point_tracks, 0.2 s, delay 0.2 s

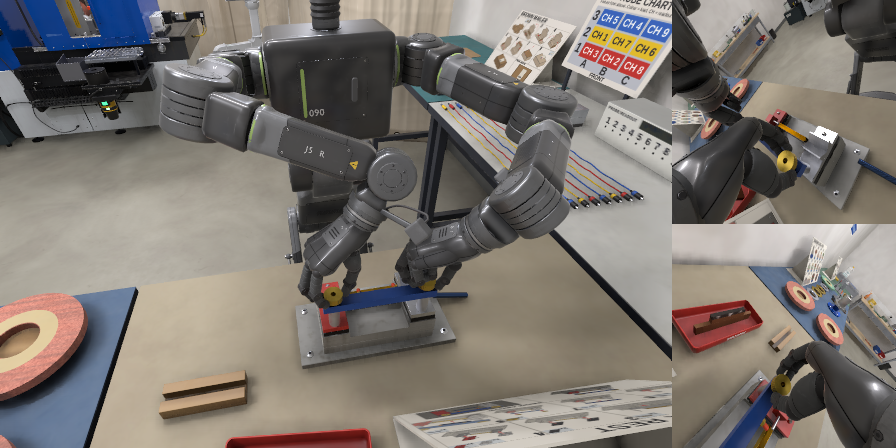R -3 117 609, 3 77 63, -90 29 -31, 24, tips 15 28 124, 24 67 124, 6 67 124, -10 43 56, -22 42 51. L 155 95 628, 3 77 64, 95 18 -27, 24, tips 14 -26 124, 24 -66 125, 6 -66 125, -10 -43 56, -22 -42 51. Base. Camera 638, -3 -77 -63
0: (330.5, 239.4, 0.533)
1: (345.1, 288.7, 0.616)
2: (320.9, 298.1, 0.602)
3: (0.015, 0.028, 0.124)
4: (0.024, 0.067, 0.124)
5: (0.006, 0.067, 0.124)
6: (-0.010, 0.043, 0.056)
7: (-0.022, 0.042, 0.051)
10: (435.9, 224.9, 0.552)
11: (439.0, 281.8, 0.622)
12: (412.7, 276.0, 0.634)
13: (0.014, -0.026, 0.124)
14: (0.024, -0.066, 0.125)
15: (0.006, -0.066, 0.125)
16: (-0.010, -0.043, 0.056)
17: (-0.022, -0.042, 0.051)
base: (0.000, 0.000, 0.000)

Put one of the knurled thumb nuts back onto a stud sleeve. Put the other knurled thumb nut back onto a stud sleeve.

0: (330.5, 239.3, 0.533)
1: (342.6, 284.9, 0.622)
2: (322.8, 302.2, 0.595)
3: (0.015, 0.024, 0.124)
4: (0.023, 0.069, 0.124)
5: (0.005, 0.069, 0.124)
10: (434.9, 224.5, 0.551)
11: (439.6, 277.6, 0.628)
12: (411.3, 279.6, 0.627)
13: (0.014, -0.024, 0.124)
14: (0.024, -0.068, 0.125)
15: (0.006, -0.069, 0.125)
16: (-0.011, -0.042, 0.056)
